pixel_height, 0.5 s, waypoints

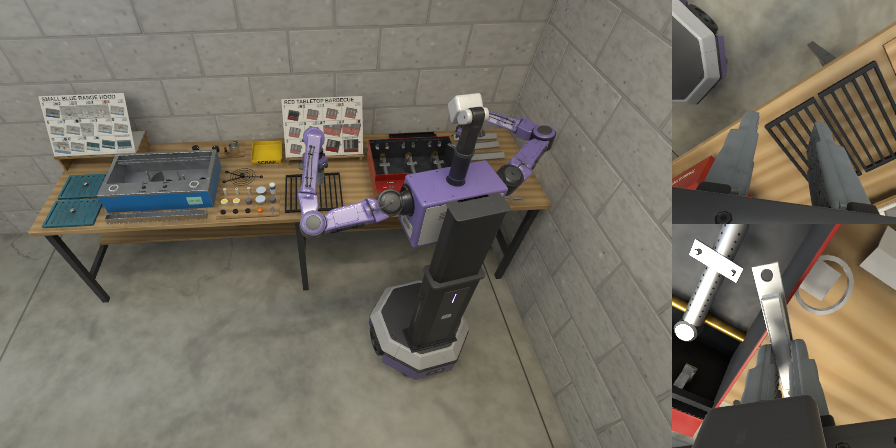R 623 1259 1601, 0 100 0, 68 0 73, 13. L -88 1130 1232, 0 100 1, -77 0 64, 40. Base. Camera 1445, 0 76 66, 100 0 0

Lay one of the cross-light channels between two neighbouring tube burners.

R419143209500427501495 L315178315500500500500
